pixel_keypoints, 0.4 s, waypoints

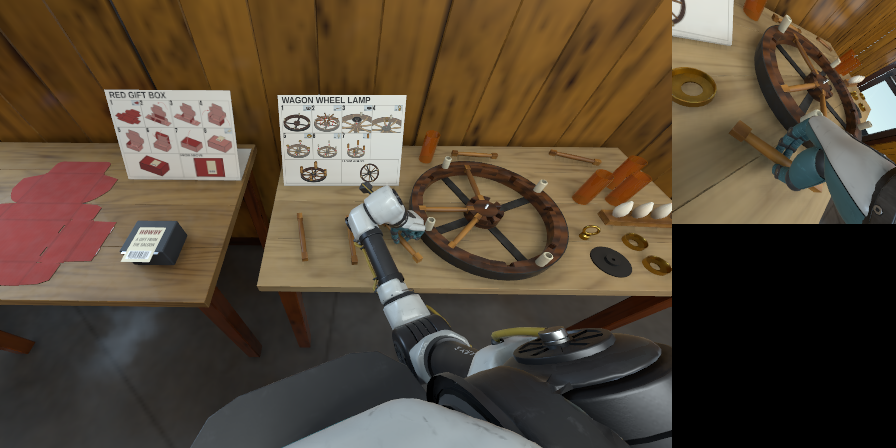R 195 43 820, 0 69 72, 86 -36 35, 12, tips 15 33 124, 23 60 125, 6 59 126, -10 43 56, -22 42 51. Base. Camera 1503, 0 -62 -78

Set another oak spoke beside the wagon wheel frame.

R571481503560524509566520504t500510497i499496499m500495498r500500500l500500500 B500500500
